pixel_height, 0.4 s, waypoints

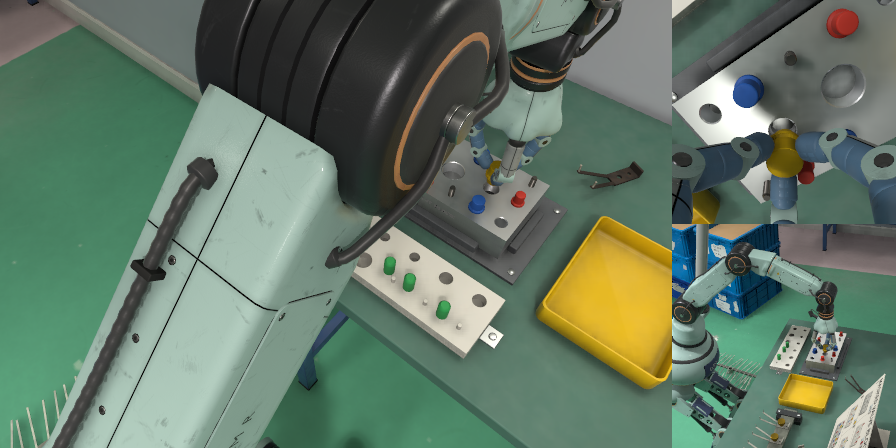R 206 504 440, -1 100 0, 23 0 97, 17, tips 0 -16 146, 15 9 146, -15 9 146. Base. Camera 591, -1 82 57, 100 2 0

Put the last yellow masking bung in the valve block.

R497171080500500500485t500512494i485490491m516490490
